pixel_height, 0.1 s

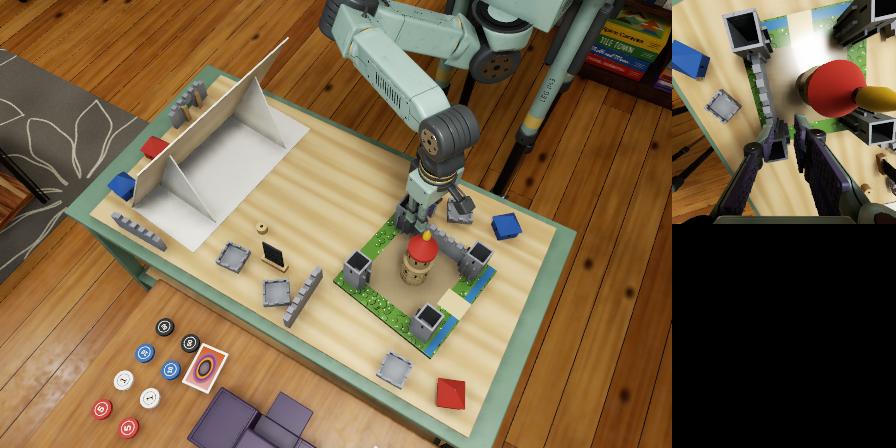R 168 835 475, 0 100 0, -79 0 -62, 25. Base. Camera 985, 0 88 48, 100 0 0

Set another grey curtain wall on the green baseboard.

R403214148500519500500 B500500500
